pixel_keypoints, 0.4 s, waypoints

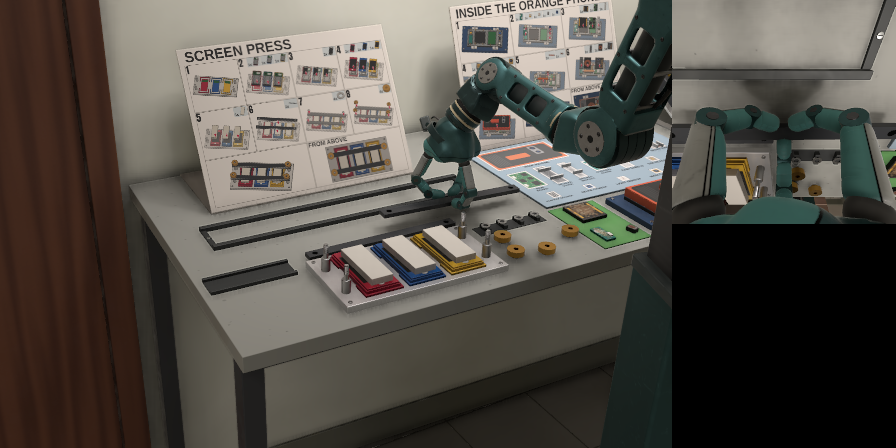R 203 -40 1619, -1 89 47, 100 4 -6, 20, tips 0 -15 133, 13 7 133, -22 13 137. Base. Camera 1596, 1 -89 -46

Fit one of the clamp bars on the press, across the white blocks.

R609359448596455450611456450t500501499i493496495m515491491 B500500500
